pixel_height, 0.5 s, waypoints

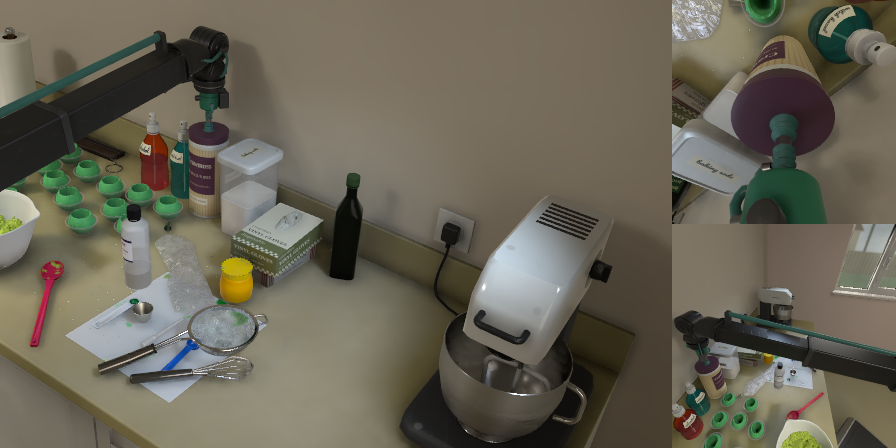R -211 742 1510, 0 100 0, -41 0 91, 0. Camera 948, 5 54 84, 100 -9 0

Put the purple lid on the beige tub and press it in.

R208142175
